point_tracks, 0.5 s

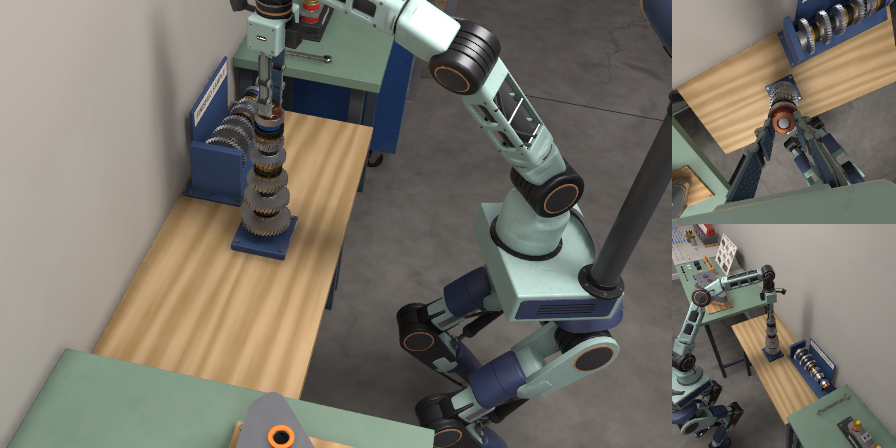R -125 -237 1376, -9 73 68, 36 -61 70, 34. Base. Camera 1136, 9 -73 -68
0: (271.7, 41.9, 1.294)
1: (263.4, 105.5, 1.357)
2: (275.4, 91.6, 1.395)
base: (0.000, 0.000, 0.000)

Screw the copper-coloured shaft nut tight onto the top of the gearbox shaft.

0: (271.5, 40.6, 1.294)
1: (257.0, 97.6, 1.371)
2: (282.1, 97.1, 1.379)
